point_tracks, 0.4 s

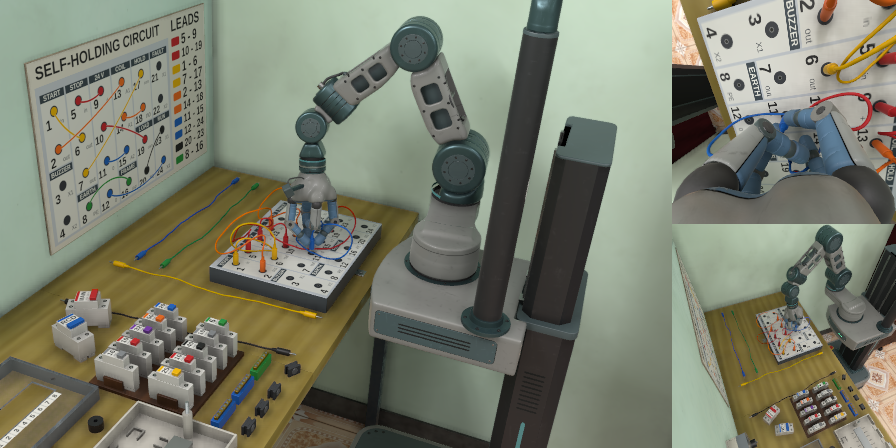R -55 35 1700, -2 96 29, -24 -28 93, 0, tips 0 28 121, 13 0 154, 0 45 157, -13 0 155. Base. Camera 870, 6 -88 -47
0: (311.4, 187.2, 1.666)
1: (312.0, 239.7, 1.691)
2: (310.1, 237.1, 1.710)
3: (0.000, 0.028, 0.121)
4: (0.013, 0.000, 0.154)
5: (0.000, 0.045, 0.157)
6: (-0.013, 0.000, 0.155)
base: (0.000, 0.000, 0.000)

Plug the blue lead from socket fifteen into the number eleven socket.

0: (311.0, 182.7, 1.665)
1: (312.2, 235.8, 1.685)
2: (310.3, 233.5, 1.704)
4: (-0.004, 0.000, 0.144)
6: (0.005, 0.000, 0.144)
